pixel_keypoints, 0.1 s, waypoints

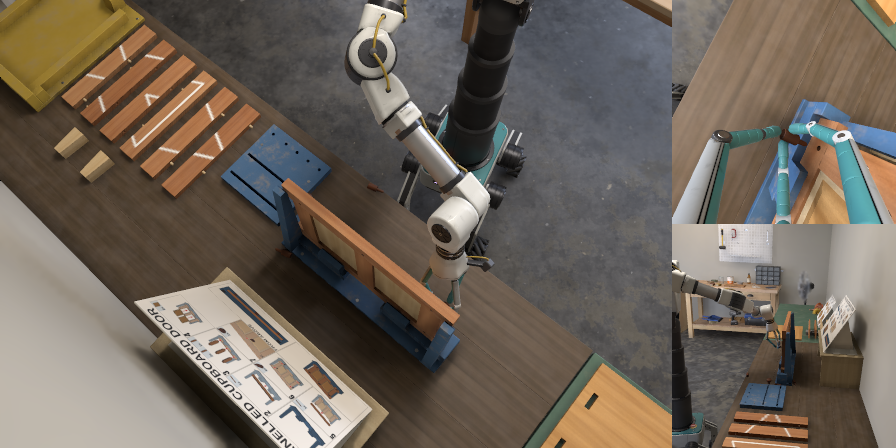R 262 187 1390, 10 65 75, -71 58 -41, 15, tips 0 -11 200, 14 7 202, -13 6 201. Base. Camera 2255, -8 -36 -93

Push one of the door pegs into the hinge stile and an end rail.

R608579498608619496603627500t500500500i496499498m504499500 B500499500
